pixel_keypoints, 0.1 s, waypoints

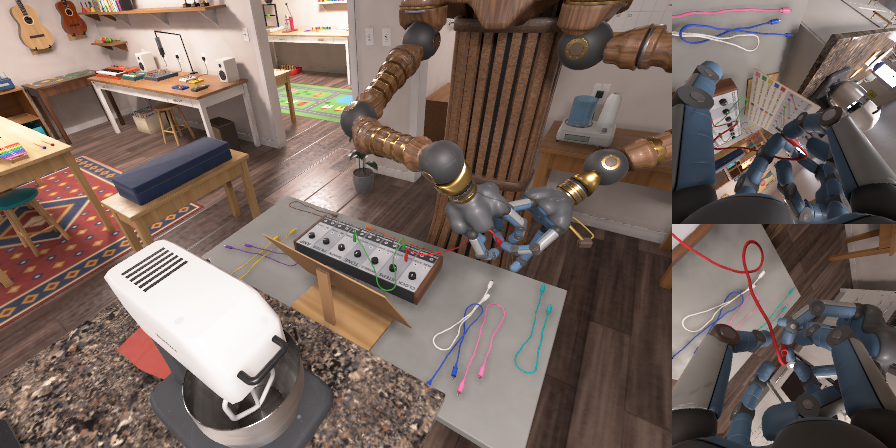R 379 32 827, 63 53 57, 70 -6 -72, 52, tips 0 -36 179, 36 0 179, 0 36 179, -36 0 179. L 399 51 847, -74 64 22, 24 56 -79, 3, tips 0 12 163, 116 0 177, 0 -11 163, -115 0 177. Base. Camera 879, -9 -80 -59

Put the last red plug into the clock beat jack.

R638479505644521501672520508t500499500i499500500m500501500r500500500 L704483499663533503660528496t500476477i501500499m500535461r500500500 B500500500
